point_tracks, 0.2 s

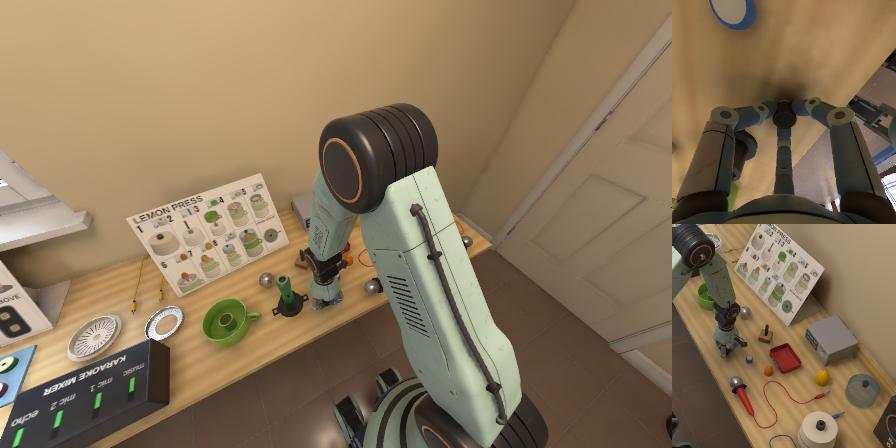R -33 253 738, 0 69 72, 33 68 -65, 20, tips 0 -18 145, 16 9 145, -15 9 146. Base. Camera 734, 0 -69 -72
0: (323.7, 281.3, 0.651)
1: (323.1, 294.3, 0.751)
2: (326.7, 305.3, 0.725)
3: (0.000, -0.018, 0.145)
4: (0.016, 0.009, 0.145)
5: (-0.015, 0.009, 0.146)
base: (0.000, 0.000, 0.000)

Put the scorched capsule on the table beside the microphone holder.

0: (323.6, 281.2, 0.651)
1: (323.7, 296.1, 0.746)
2: (326.0, 303.1, 0.729)
3: (0.000, -0.011, 0.142)
4: (0.007, 0.004, 0.140)
5: (-0.006, 0.004, 0.141)
